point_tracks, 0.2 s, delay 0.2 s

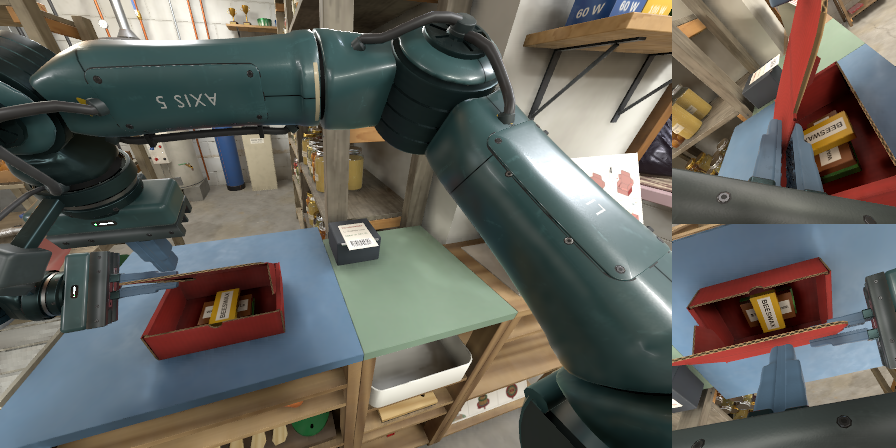R -232 50 306, -9 65 76, -97 11 -21, 0. L -290 97 390, 89 -4 45, 12 98 -15, 7. Base. Camera 406, 0 -86 -51
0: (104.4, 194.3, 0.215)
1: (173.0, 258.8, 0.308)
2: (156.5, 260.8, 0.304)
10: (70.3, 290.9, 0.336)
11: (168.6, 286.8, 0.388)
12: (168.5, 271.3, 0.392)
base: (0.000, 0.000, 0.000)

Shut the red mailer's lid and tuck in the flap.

0: (107.5, 243.7, 0.219)
1: (175.1, 292.2, 0.312)
2: (158.7, 294.8, 0.308)
10: (70.7, 291.5, 0.336)
11: (168.7, 285.9, 0.389)
12: (168.7, 273.4, 0.392)
